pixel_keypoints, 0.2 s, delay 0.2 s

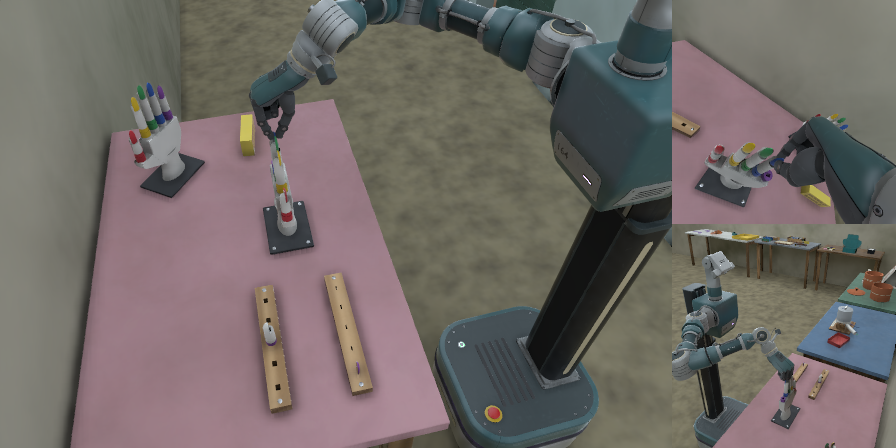R -116 -173 974, -3 68 73, -99 9 -12, 0, tips 15 40 124, 17 53 125, 6 45 62, -10 43 56, -22 42 51. Base. Camera 856, -4 -67 -74

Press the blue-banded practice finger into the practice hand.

R432280501442363502432364502t502512496i502488495m500499500r500499500l501499500 B500500500
